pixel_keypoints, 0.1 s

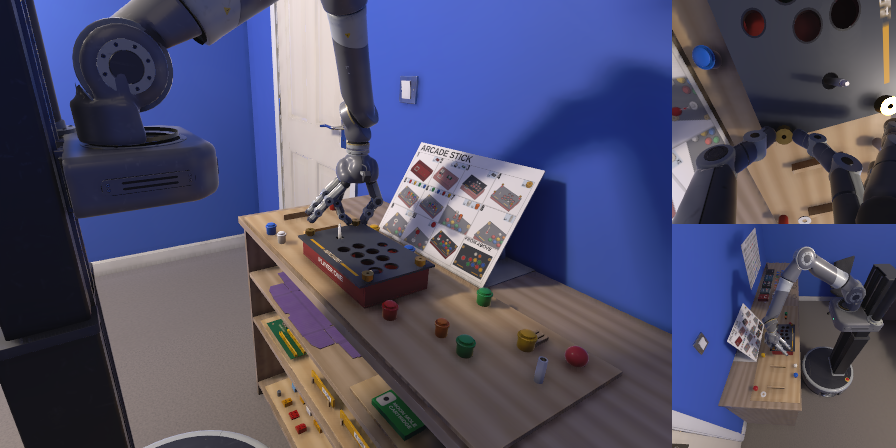R 55 -20 1101, -1 93 36, -99 5 -15, 20, tips 0 -23 176, 30 125 157, 0 21 178, -30 125 157. Base. Camera 477, 1 -93 -36

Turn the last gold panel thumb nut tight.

R520425500523487499515488501t500505498i500498502m500492497r500498502 B500500500
